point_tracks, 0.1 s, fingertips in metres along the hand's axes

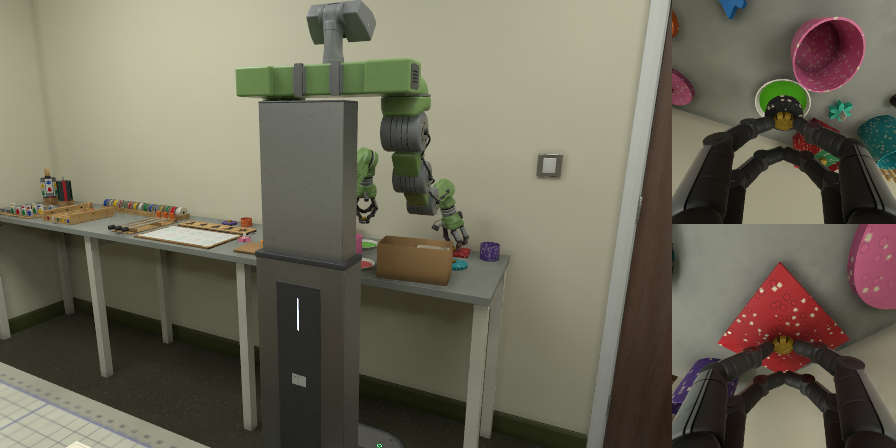R 508 88 1900, 34 87 35, -39 -21 90, 20, tips 18 -18 145, 18 18 146, -18 5 141, -18 -6 141. L 117 -43 1907, 0 82 57, -100 0 0, 18, tips 18 17 146, 18 -18 146, -18 -5 142, -18 5 141. Base. Camera 544, 0 -97 -22
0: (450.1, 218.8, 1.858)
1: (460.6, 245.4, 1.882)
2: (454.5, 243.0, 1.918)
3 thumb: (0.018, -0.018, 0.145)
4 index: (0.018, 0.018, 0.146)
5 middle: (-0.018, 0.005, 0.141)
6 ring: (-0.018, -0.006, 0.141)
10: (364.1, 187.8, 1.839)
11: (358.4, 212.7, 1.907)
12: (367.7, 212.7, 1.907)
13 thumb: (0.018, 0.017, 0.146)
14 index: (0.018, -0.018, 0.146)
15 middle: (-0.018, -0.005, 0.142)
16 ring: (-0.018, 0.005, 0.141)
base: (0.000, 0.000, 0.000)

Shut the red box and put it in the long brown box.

0: (450.2, 218.4, 1.858)
1: (459.5, 244.5, 1.888)
2: (455.8, 243.0, 1.911)
3 thumb: (0.018, -0.008, 0.142)
4 index: (0.018, 0.002, 0.140)
5 middle: (-0.018, 0.003, 0.140)
6 ring: (-0.018, -0.003, 0.140)
10: (364.1, 187.8, 1.838)
11: (360.2, 212.7, 1.907)
12: (365.9, 212.7, 1.907)
13 thumb: (0.018, -0.009, 0.134)
14 index: (0.018, 0.019, 0.126)
15 middle: (-0.018, 0.017, 0.129)
16 ring: (-0.018, -0.016, 0.129)
